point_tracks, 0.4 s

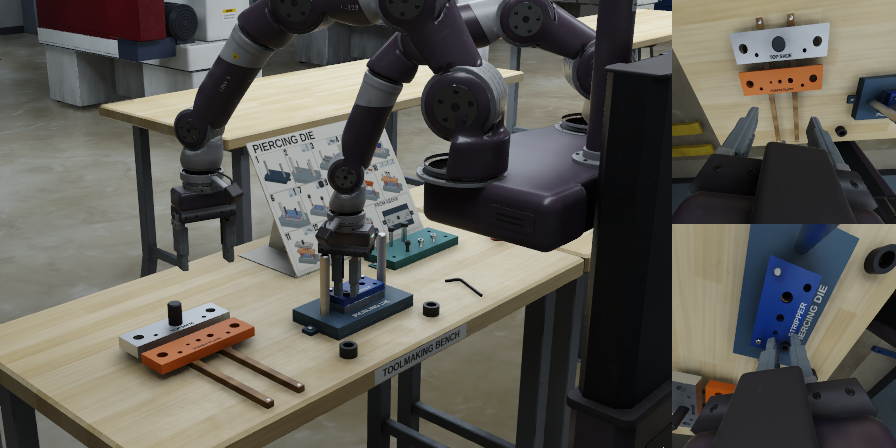R 19 119 1681, 1 95 33, 97 8 -25, 20. L -217 56 1511, 0 95 33, 87 -16 47, 70. Base. Camera 736, 0 -94 -33
0: (345.4, 226.1, 1.642)
1: (335.1, 286.3, 1.686)
2: (355.9, 288.4, 1.676)
10: (201.6, 187.4, 1.472)
11: (229.7, 251.8, 1.532)
12: (179.1, 261.4, 1.490)
base: (0.000, 0.000, 0.000)

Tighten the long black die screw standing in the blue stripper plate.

0: (345.4, 227.1, 1.640)
1: (336.7, 290.8, 1.669)
2: (354.1, 285.7, 1.691)
10: (201.0, 188.0, 1.470)
11: (229.3, 252.4, 1.530)
12: (178.6, 262.0, 1.488)
base: (0.000, 0.000, 0.001)
